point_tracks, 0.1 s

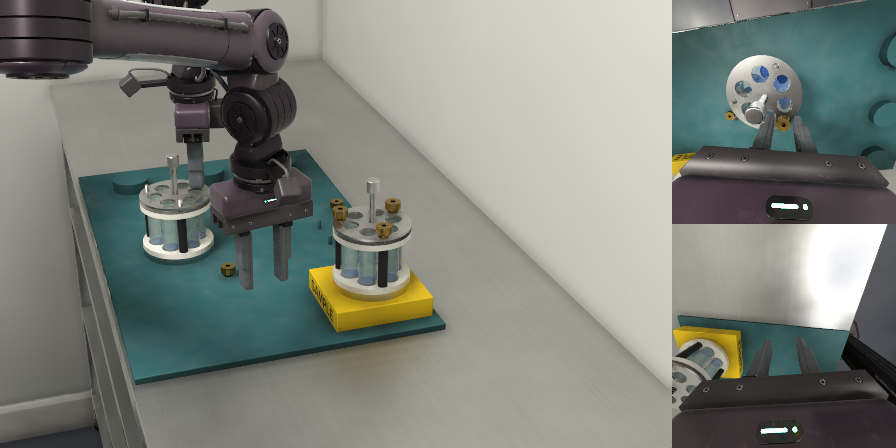R -86 59 1275, 0 90 44, -88 21 -43, 35. L -206 -73 1576, -1 90 44, -10 -44 89, 27. Base. Camera 748, 0 -90 -44
0: (260.0, 180.7, 1.222)
1: (283.4, 267.1, 1.287)
2: (241.9, 277.7, 1.263)
10: (191.1, 96.6, 1.523)
11: (195.9, 167.2, 1.597)
12: (195.2, 180.0, 1.555)
base: (0.000, 0.000, 0.000)

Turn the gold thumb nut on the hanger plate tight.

0: (260.0, 180.5, 1.222)
1: (283.3, 266.9, 1.287)
2: (241.8, 277.5, 1.264)
10: (191.1, 96.6, 1.523)
11: (195.7, 170.7, 1.585)
12: (195.4, 176.3, 1.567)
